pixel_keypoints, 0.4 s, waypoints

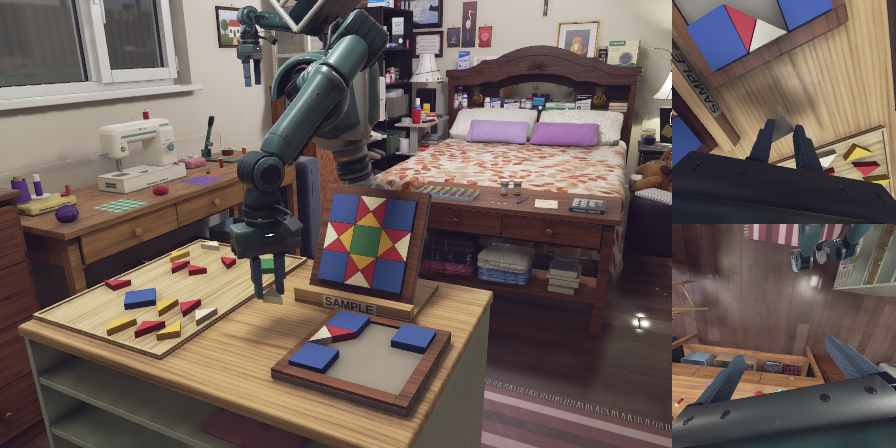R -282 -483 1782, 3 95 31, -13 31 -94, 110. L -116 113 911, 3 95 31, -90 16 -40, 27. Base. Camera 461, -3 -95 -31

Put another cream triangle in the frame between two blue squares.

R414232500 L517506458510613454525601466 B500500500
